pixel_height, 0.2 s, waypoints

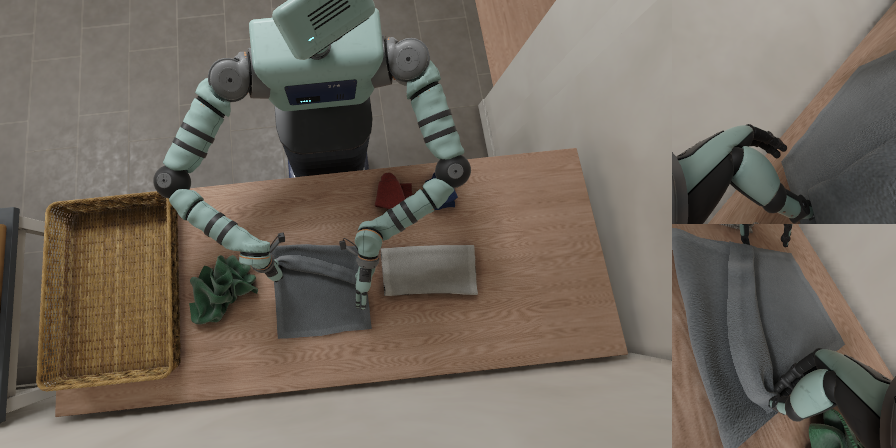R -206 1154 98, -15 93 34, 37 38 -85, 3, tips 12 32 104, 16 47 104, 4 48 105. L 59 1149 10, -3 92 -40, 6 40 92, 67, tips 13 0 105, 18 -79 106, 3 -80 105. Base. Camera 1186, -1 98 20, 100 1 0

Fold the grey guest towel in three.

R275264032500500500497t502518492i500488495m500495497 L358292038497513500495t500494500i500503500m500502500 B500500500
